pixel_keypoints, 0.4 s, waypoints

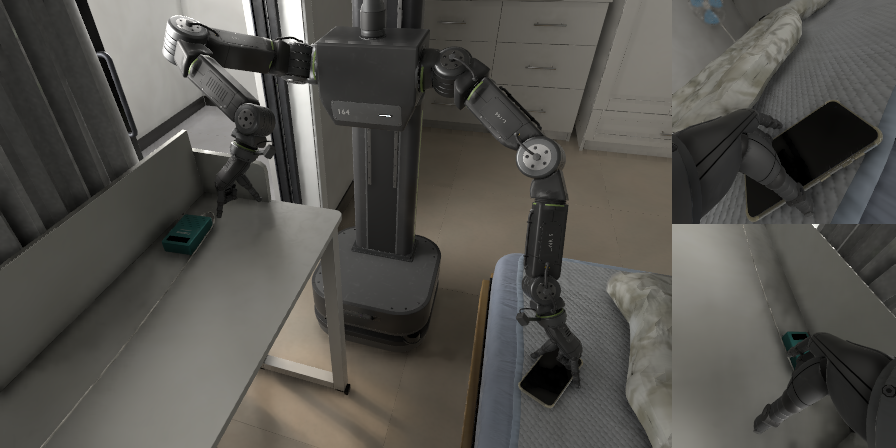R -226 -41 1041, 16 81 57, -87 39 -30, 61, tips 13 -10 103, 13 89 104, 5 37 62, -8 33 55, -18 33 50. L 513 340 1045, -7 86 51, -69 -41 60, 67, tips 10 14 102, 18 -94 102, 5 -37 55, -8 -34 50, -18 -32 46. Camera 1414, -6 -79 -61

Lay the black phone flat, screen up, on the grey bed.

R387404500419461501385483499t500499499i500500500m500500500r500500500l500500500 L736650488702692487736723491t500500500i500500500m500500500r500500500l500500500
